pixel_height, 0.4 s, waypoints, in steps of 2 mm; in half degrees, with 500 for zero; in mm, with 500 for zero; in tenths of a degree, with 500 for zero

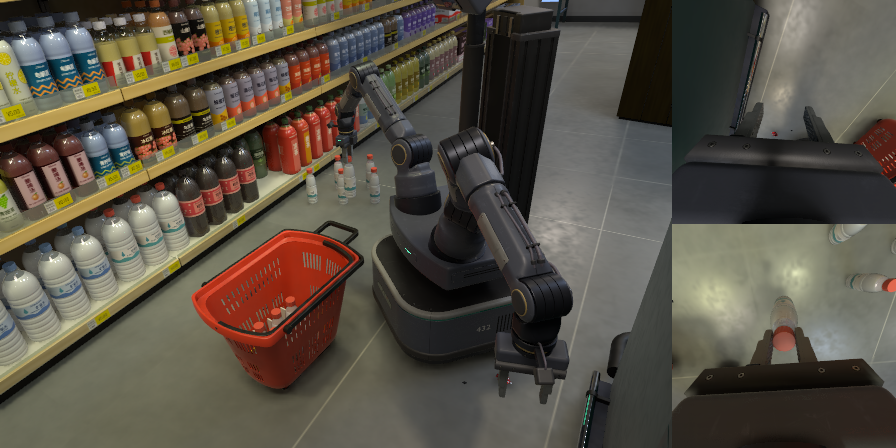R -10 826 1901, 0 100 0, 55 0 84, 30. L 284 716 544, 1 100 0, -96 1 27, 58. Base. Camera 1198, -4 52 85, 100 8 0

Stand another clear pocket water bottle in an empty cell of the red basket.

R337149232500450500494 L522391241500500500500 B500500500
